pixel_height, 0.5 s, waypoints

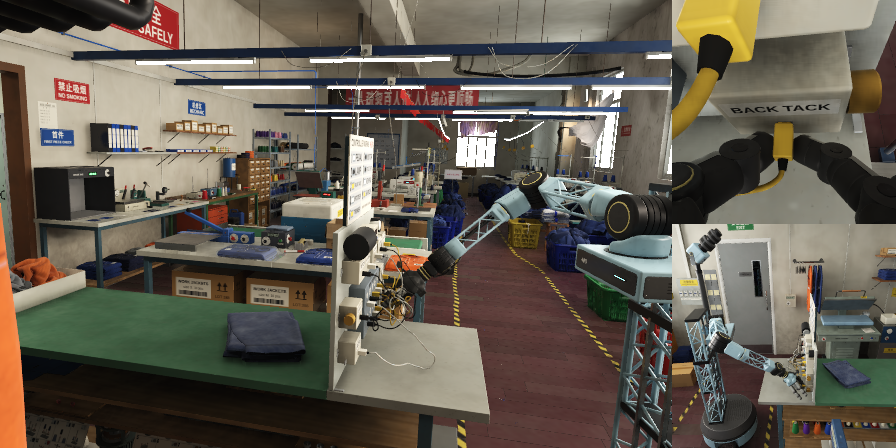R 222 605 1852, -74 68 5, 23 18 96, 8, tips 0 -17 175, 30 100 174, 0 14 178, -30 98 175. Base. Camera 702, 0 15 99, 100 -3 0

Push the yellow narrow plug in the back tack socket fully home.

R384302098501500501492t500521490i500498501m500466482r500499500 B500500500
